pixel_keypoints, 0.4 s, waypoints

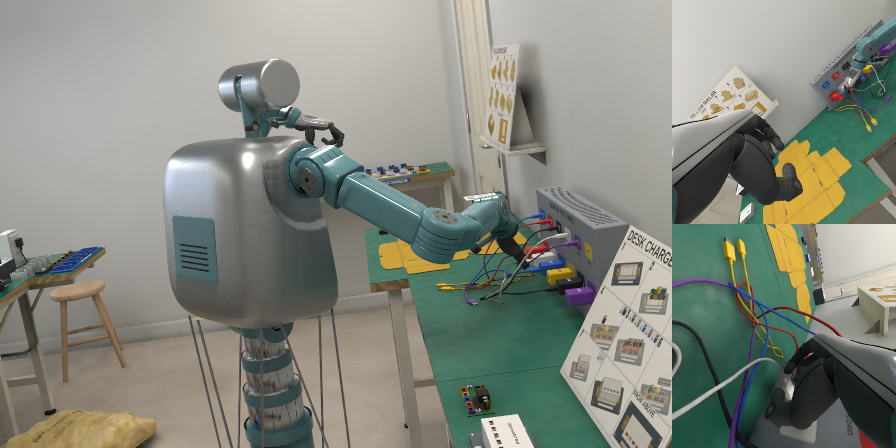R 470 105 1967, 62 77 15, 2 -20 98, 15, tips 17 26 107, 17 68 108, 6 44 72. L -15 -201 2275, 40 90 17, -92 38 11, 13, tips 17 -28 107, 17 -67 108, 6 -44 74. Base. Camera 1424, -15 -97 -20

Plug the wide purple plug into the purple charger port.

R641497494671556494670552490t500501500i500499500m500500501 L477337500i500500500m500500500 B500500500
